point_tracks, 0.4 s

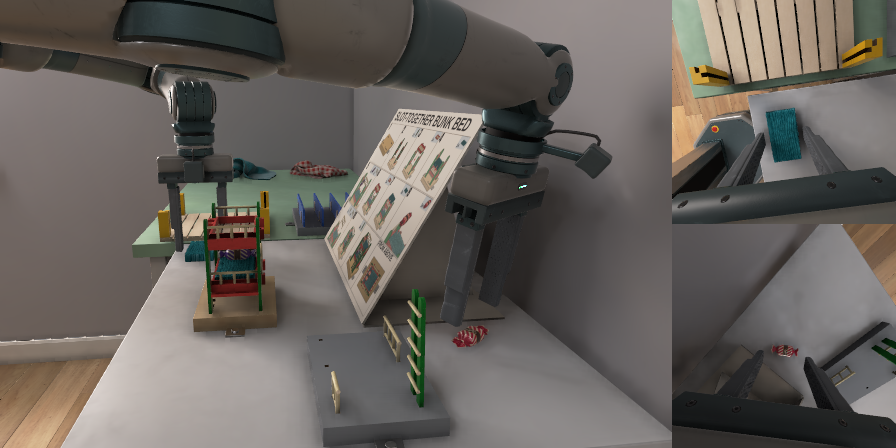R 161 93 617, -12 93 35, -72 17 -68, 72. L -253 36 981, 0 97 23, 99 -3 13, 68. Base. Camera 1085, 0 -97 -23
0: (494.3, 206.5, 0.575)
1: (491.4, 291.9, 0.649)
2: (449.3, 312.8, 0.586)
10: (196.3, 179.0, 0.953)
11: (224.1, 241.5, 0.987)
12: (176.3, 243.3, 0.975)
base: (0.000, 0.000, 0.000)

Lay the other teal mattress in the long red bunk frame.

0: (494.3, 206.4, 0.575)
1: (491.4, 291.9, 0.649)
2: (449.3, 312.8, 0.586)
10: (196.4, 179.1, 0.953)
11: (223.4, 241.6, 0.986)
12: (177.3, 243.3, 0.975)
